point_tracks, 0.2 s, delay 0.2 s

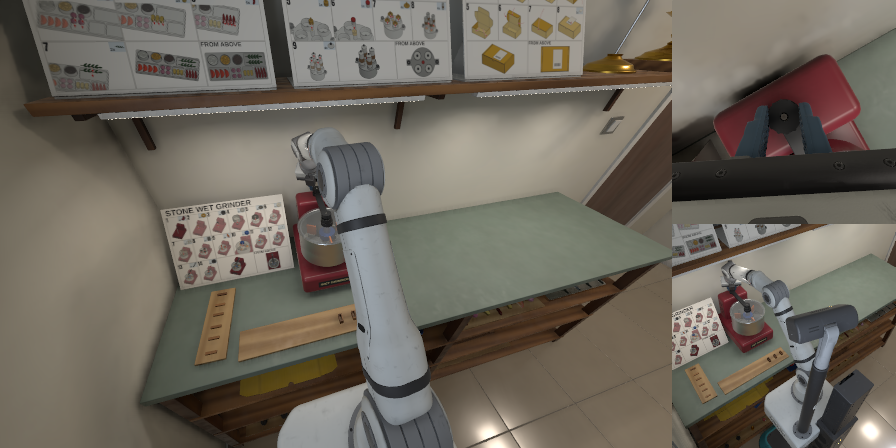R -76 -142 897, 8 41 91, 98 11 -13, 29. Base. Camera 731, 0 -78 -63
0: (310.1, 167.2, 0.788)
1: (309.4, 186.0, 0.900)
2: (321.6, 187.2, 0.893)
base: (0.000, 0.000, 0.000)

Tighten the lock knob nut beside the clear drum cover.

0: (307.7, 166.8, 0.790)
1: (311.3, 185.6, 0.903)
2: (320.6, 187.5, 0.892)
